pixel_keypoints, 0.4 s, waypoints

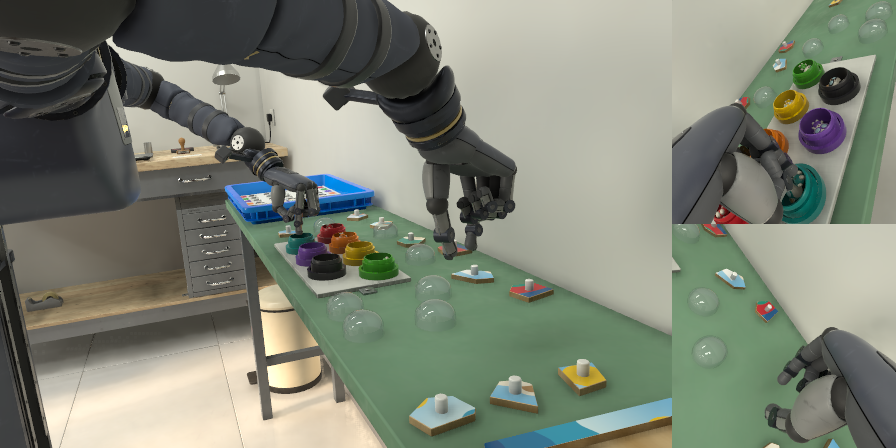R 136 20 602, 8 97 22, 74 -20 65, 12, tips 15 28 124, 15 66 125, 7 44 74, -10 41 66, -21 39 60. L -72 9 1089, 18 98 0, -83 16 54, 0, tips 21 -44 80, 18 -46 124, 6 -43 74, -10 -40 66, -22 -39 60. Base. Camera 301, -8 -97 -22

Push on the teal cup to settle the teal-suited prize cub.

R620360500615529503630521498t500500500i500500500m500500500r500500500l499501499 L452425501459515500467512501t501500500i499498500m500500500r500500500l500500500 B500500500
